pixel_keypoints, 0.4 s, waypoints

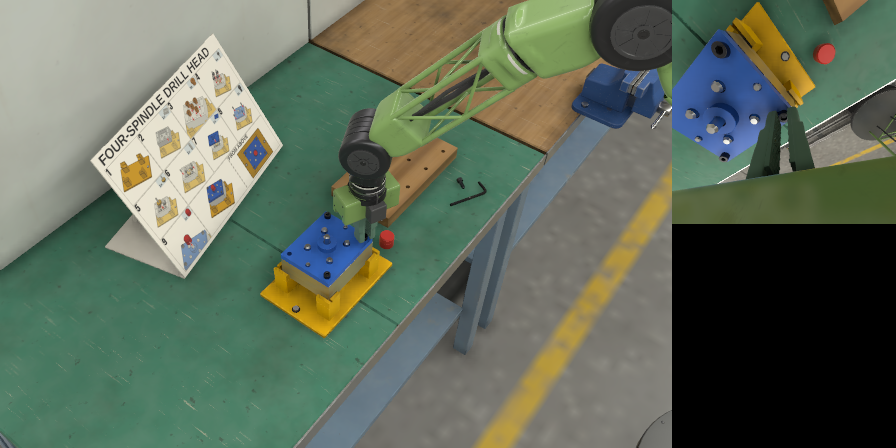R 54 27 1428, 0 66 75, 88 -35 31, 11. Base. Camera 1202, 0 -66 -75

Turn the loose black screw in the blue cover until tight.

R529456501518526500536515501 B500500500
